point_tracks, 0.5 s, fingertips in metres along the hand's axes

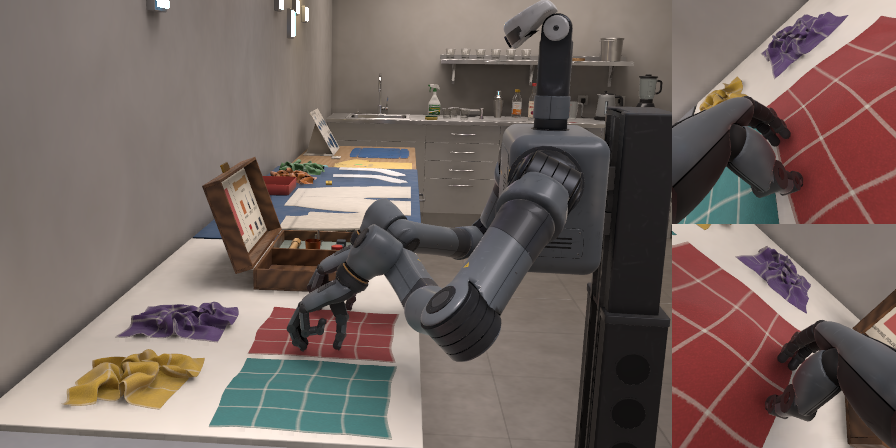R -4 176 1729, -3 98 20, -100 -5 9, 47, tips 16 15 124, 26 79 125, 6 79 125, -13 40 67. L -30 227 1498, -1 97 22, 100 3 -9, 48, tips 17 -15 124, 26 -79 125, 6 -79 124, -13 -40 66. Base. Camera 1415, 1 -98 -21
0: (334.5, 249.6, 1.705)
1: (348.1, 302.8, 1.726)
2: (318.1, 301.2, 1.731)
3 thumb: (0.016, 0.015, 0.124)
4 index: (0.026, 0.079, 0.125)
5 middle: (0.006, 0.079, 0.125)
6 ring: (-0.013, 0.040, 0.067)
10: (319.4, 281.1, 1.471)
11: (336.8, 341.3, 1.495)
12: (301.9, 340.0, 1.500)
13 thumb: (0.017, -0.015, 0.124)
14 index: (0.026, -0.079, 0.125)
15 middle: (0.006, -0.079, 0.124)
16 ring: (-0.013, -0.040, 0.066)
base: (0.000, 0.000, 0.000)

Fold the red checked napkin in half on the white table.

0: (334.5, 254.1, 1.707)
1: (348.3, 307.2, 1.728)
2: (317.9, 305.6, 1.733)
4 index: (0.026, 0.078, 0.125)
5 middle: (0.006, 0.078, 0.125)
6 ring: (-0.014, 0.040, 0.067)
10: (319.3, 286.0, 1.472)
11: (336.5, 346.1, 1.496)
12: (301.8, 344.7, 1.502)
13 thumb: (0.017, -0.014, 0.124)
14 index: (0.026, -0.080, 0.125)
